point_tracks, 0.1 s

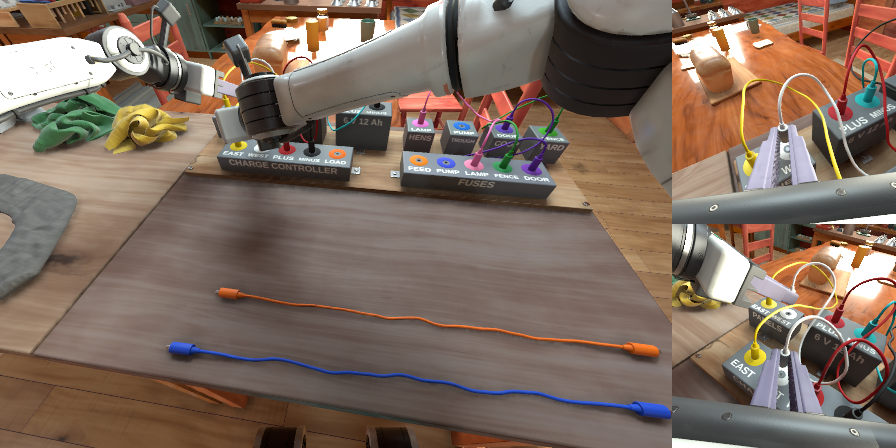R -162 -198 544, -32 -24 92, 93 -27 25, 13. L -222 -309 619, 40 -22 89, 88 35 -31, 13. Base. Head 0 49. Camera 377, 0 -66 -75
0: (260.5, 121.5, 0.434)
1: (249.2, 129.5, 0.540)
2: (265.0, 126.6, 0.549)
10: (197.3, 78.9, 0.513)
11: (246.6, 94.0, 0.614)
12: (236.0, 91.3, 0.625)
base: (0.000, 0.000, 0.000)
head: (0.002, 0.850)

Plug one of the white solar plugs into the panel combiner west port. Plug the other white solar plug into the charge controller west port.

0: (261.8, 126.6, 0.440)
1: (253.7, 133.2, 0.548)
2: (263.2, 131.4, 0.553)
10: (199.9, 83.4, 0.520)
11: (246.1, 97.7, 0.624)
12: (239.6, 96.0, 0.630)
